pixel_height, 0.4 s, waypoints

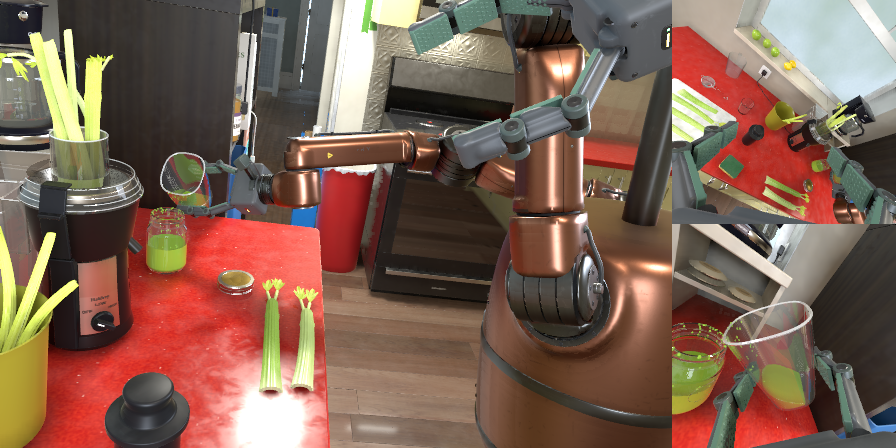R -255 431 1099, -90 26 35, 6 -73 69, 85. L 86 57 426, -83 55 8, -18 -41 90, 138. Camera 569, 6 39 92, 99 -15 0

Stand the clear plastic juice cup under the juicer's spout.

R216202141463494500494 L432090512
